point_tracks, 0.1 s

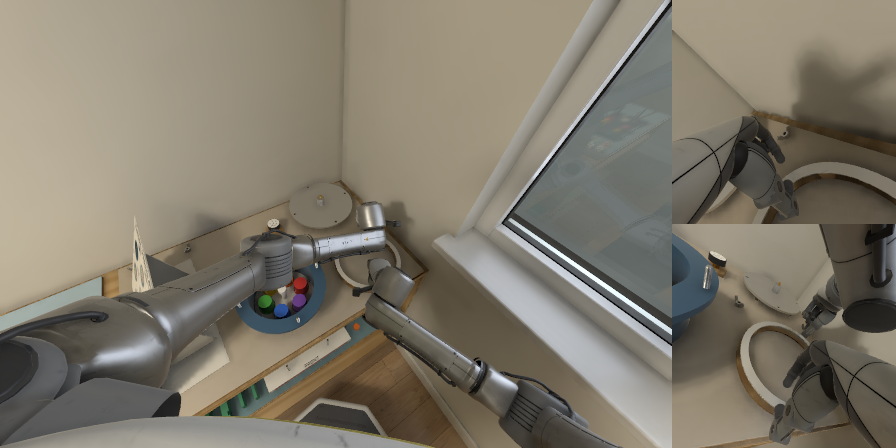R 117 195 810, 0 65 76, -2 -76 65, 15, tips 16 29 122, 18 72 124, 7 47 80, -11 44 72. L 117 28 954, 0 65 76, 2 76 -65, 14, tips 16 -29 122, 18 -72 123, 6 -47 80, -11 -43 71. Base. Camera 1628, 0 -65 -76
0: (375.6, 263.4, 0.719)
1: (371.7, 287.9, 0.798)
2: (370.5, 278.2, 0.821)
3: (0.016, 0.029, 0.122)
4: (0.018, 0.072, 0.124)
5: (0.007, 0.047, 0.080)
6: (-0.011, 0.044, 0.072)
10: (368.7, 208.3, 0.863)
11: (366.0, 233.7, 0.943)
12: (365.1, 226.8, 0.965)
13: (0.016, -0.029, 0.122)
14: (0.018, -0.072, 0.123)
15: (0.006, -0.047, 0.080)
16: (-0.011, -0.043, 0.071)
base: (0.000, 0.000, 0.000)

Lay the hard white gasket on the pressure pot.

0: (375.1, 263.1, 0.720)
1: (371.3, 287.6, 0.799)
2: (370.1, 278.0, 0.822)
5: (0.006, 0.047, 0.080)
6: (-0.011, 0.043, 0.071)
10: (368.1, 208.1, 0.863)
11: (365.5, 233.5, 0.942)
12: (364.6, 226.6, 0.965)
14: (0.017, -0.072, 0.123)
